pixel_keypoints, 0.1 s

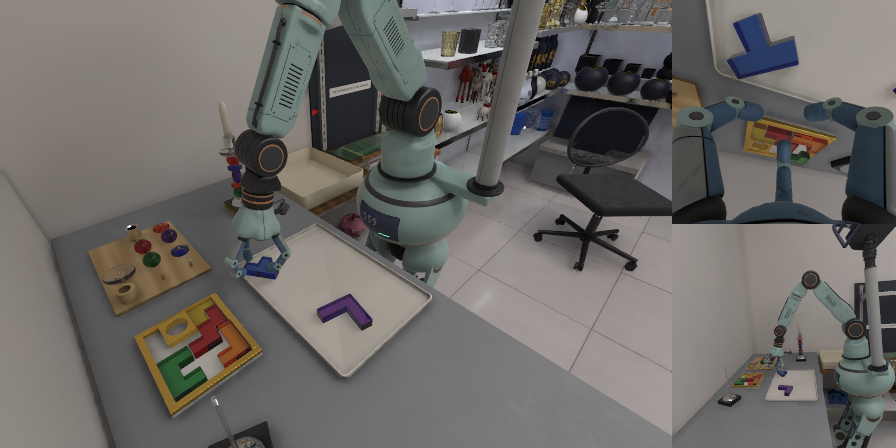R -177 95 691, -16 89 42, 52 44 -73, 49, tips 0 -33 134, 28 16 134, -28 16 133. Base. Camera 542, -2 -82 -57

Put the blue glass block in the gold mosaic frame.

R417485542413542552430567562t500500500i500501500m500500500 B500500500
